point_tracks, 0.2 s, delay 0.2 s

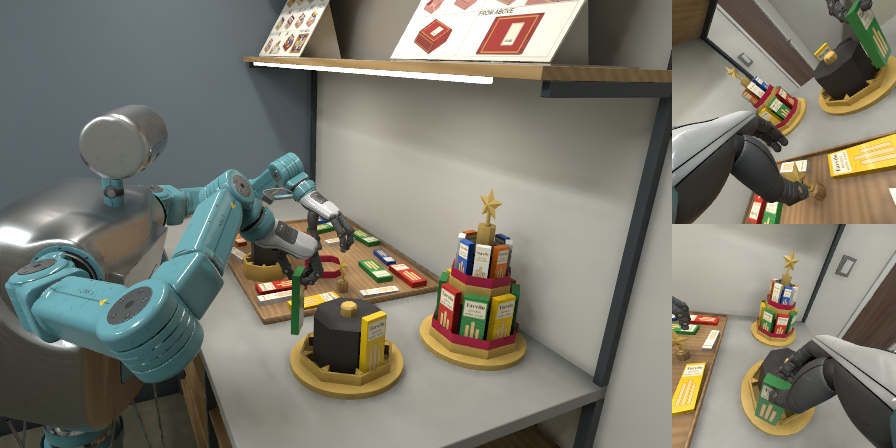R -69 96 921, 1 72 69, 99 10 -12, 11, tips 14 33 125, 21 58 126, 4 59 125. L -12 53 1193, 19 95 27, -81 0 58, 62, tips 15 -9 124, 21 -85 126, 4 -85 126. Base. Camera 568, 3 -95 -32
0: (294.0, 228.2, 0.838)
1: (290.4, 272.5, 0.923)
2: (306.4, 274.4, 0.919)
3: (0.014, 0.033, 0.125)
4: (0.021, 0.058, 0.126)
5: (0.004, 0.059, 0.125)
10: (320.7, 197.9, 1.161)
11: (317.0, 244.3, 1.216)
12: (343.8, 245.3, 1.169)
13: (0.015, -0.009, 0.124)
14: (0.021, -0.085, 0.126)
15: (0.004, -0.085, 0.126)
base: (0.000, 0.000, 0.000)

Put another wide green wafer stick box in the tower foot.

0: (301.2, 235.1, 0.838)
1: (300.8, 279.6, 0.922)
2: (311.2, 280.6, 0.919)
3: (0.016, 0.045, 0.121)
4: (0.021, 0.050, 0.123)
5: (0.004, 0.056, 0.124)
10: (338.6, 200.6, 1.204)
11: (329.1, 246.1, 1.251)
12: (359.7, 245.7, 1.225)
13: (0.015, -0.008, 0.124)
